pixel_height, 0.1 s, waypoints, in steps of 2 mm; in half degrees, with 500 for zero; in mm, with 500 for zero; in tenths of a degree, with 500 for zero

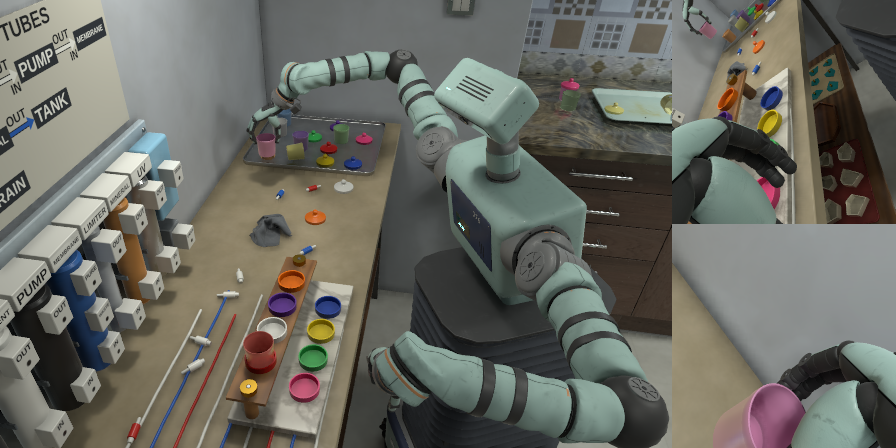R -198 702 1372, 0 100 1, -100 0 2, 47, tips 13 9 104, 20 68 105, 6 68 105. L 79 724 540, 0 100 0, 30 0 -95, 43, tips 13 -11 104, 20 -67 105, 5 -67 105. Base. Camera 1727, 0 59 81, 100 0 0

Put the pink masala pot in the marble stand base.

R266143513499502500485t500509499i499495500m500496499 L384389502500500500501t500500500i501499500m499500500 B500500500
